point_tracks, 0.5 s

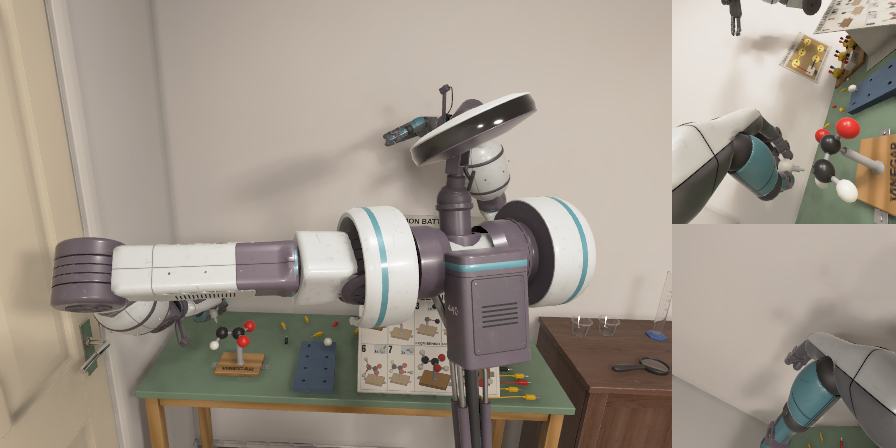R 168 -266 1459, -93 34 13, 7 -20 98, 119, tips 21 -14 152, 30 130 154, 6 130 155. L -382 273 1447, -7 46 88, -69 61 -38, 15, tips 21 -40 153, 35 -77 155, 8 -73 154. Base. Camera 926, 1 -95 -32
0: (425.9, 123.2, 1.443)
1: (390.1, 137.9, 1.392)
2: (388.1, 137.1, 1.527)
3: (0.021, -0.014, 0.152)
4: (0.030, 0.130, 0.154)
5: (0.006, 0.130, 0.155)
10: (204.5, 299.0, 1.341)
11: (206.7, 315.3, 1.440)
12: (215.7, 307.5, 1.454)
13: (0.021, -0.040, 0.153)
14: (0.035, -0.077, 0.155)
15: (0.008, -0.073, 0.154)
base: (0.000, 0.000, 0.000)

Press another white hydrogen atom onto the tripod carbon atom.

10: (203.8, 301.6, 1.341)
11: (209.2, 315.4, 1.444)
12: (214.2, 310.6, 1.452)
13: (0.025, -0.072, 0.140)
14: (0.031, -0.058, 0.148)
15: (0.008, -0.060, 0.147)
